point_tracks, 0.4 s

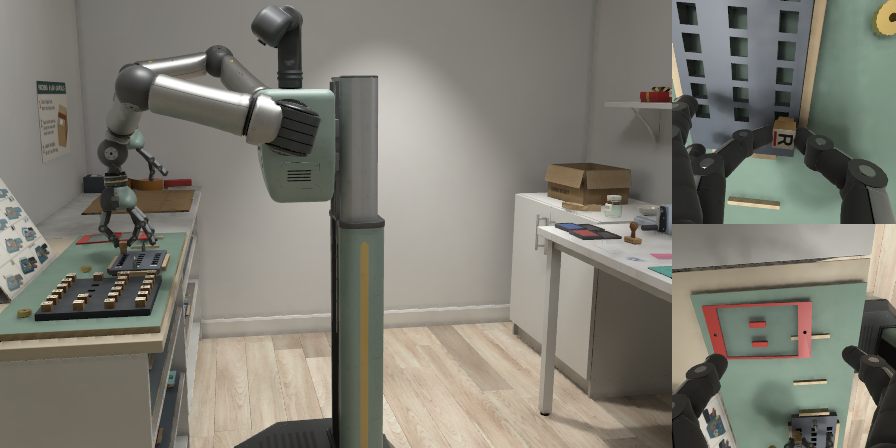R -630 -145 2121, 1 98 19, 99 -4 16, 100, tips 0 -59 145, 23 101 130, 0 58 147, -23 102 129. L -563 45 1822, 6 98 18, -99 8 -14, 13, tips 0 16 144, 23 -78 145, 0 -15 146, -23 -78 145. Base. Camera 454, 0 -98 -19
0: (127.9, 136.5, 2.098)
1: (110.2, 176.3, 2.112)
2: (150.5, 175.2, 2.131)
3: (0.000, -0.059, 0.145)
4: (0.023, 0.101, 0.130)
5: (0.000, 0.058, 0.147)
6: (-0.023, 0.102, 0.129)
10: (116.8, 195.1, 1.801)
11: (115.6, 240.5, 1.820)
12: (128.5, 239.4, 1.825)
13: (0.000, 0.016, 0.144)
14: (0.023, -0.078, 0.145)
15: (0.000, -0.015, 0.146)
16: (-0.023, -0.078, 0.145)
base: (0.000, 0.000, 0.000)

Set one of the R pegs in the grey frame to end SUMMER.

0: (127.8, 136.6, 2.098)
1: (110.1, 176.3, 2.112)
2: (150.5, 175.2, 2.131)
3: (0.000, -0.060, 0.145)
4: (0.023, 0.103, 0.129)
5: (0.000, 0.059, 0.147)
10: (117.3, 196.1, 1.800)
11: (119.9, 241.3, 1.821)
12: (127.6, 240.4, 1.824)
13: (0.000, 0.001, 0.138)
15: (0.000, 0.008, 0.136)
16: (-0.023, -0.079, 0.144)
